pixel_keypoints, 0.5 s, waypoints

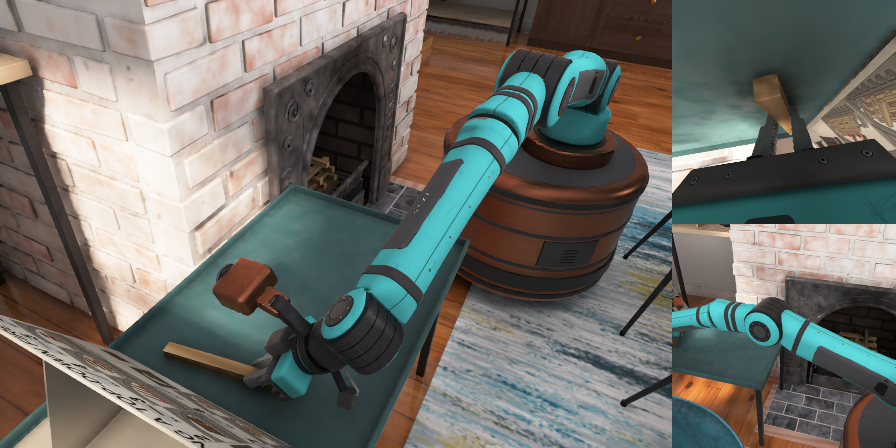R -123 230 733, -70 42 58, -31 56 -77, 19. Base. Camera 1100, 3 -80 -60

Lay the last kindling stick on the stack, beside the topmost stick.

R468639499423660499414681509 B500500500
